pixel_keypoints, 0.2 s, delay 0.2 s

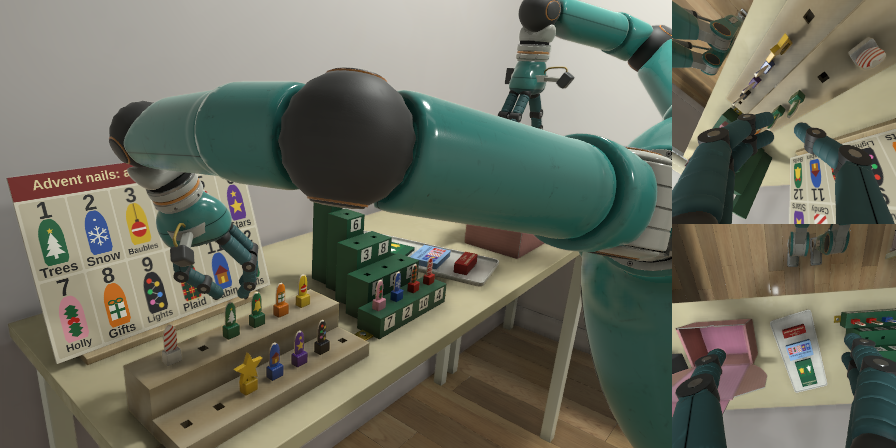R 366 -170 1023, -4 95 32, -70 20 -68, 126, tips 0 -75 146, 12 74 147, -12 74 147. L -145 84 694, 27 77 58, -96 23 14, 22, tips 0 20 145, 12 -19 146, -12 -19 146. Base. Camera 449, 4 -95 -32

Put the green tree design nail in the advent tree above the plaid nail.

R691278500 L356501508382606506404598508t500495500i500504500m500504500
